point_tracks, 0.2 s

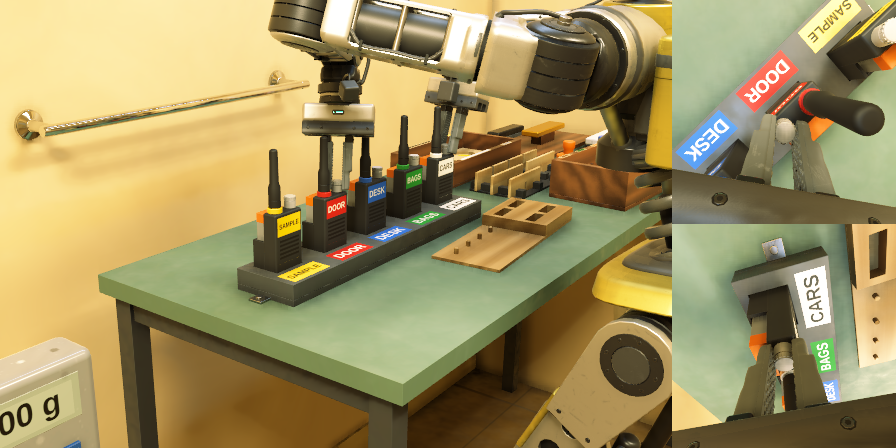R 206 -145 1568, -20 98 8, 76 21 -61, 16. L 2 -65 1322, -3 100 2, -100 -3 7, 16. Base. Camera 1276, 0 -95 -31
0: (459.5, 81.0, 1.559)
1: (437.7, 143.5, 1.579)
2: (453.9, 146.4, 1.557)
10: (338.4, 104.4, 1.320)
11: (324.7, 180.8, 1.323)
12: (347.3, 181.5, 1.321)
base: (0.000, 0.000, 0.000)

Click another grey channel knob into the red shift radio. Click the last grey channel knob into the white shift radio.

0: (459.1, 78.0, 1.556)
1: (441.6, 141.6, 1.572)
2: (451.0, 143.1, 1.560)
10: (337.6, 100.7, 1.318)
11: (329.4, 177.5, 1.320)
12: (342.2, 177.8, 1.319)
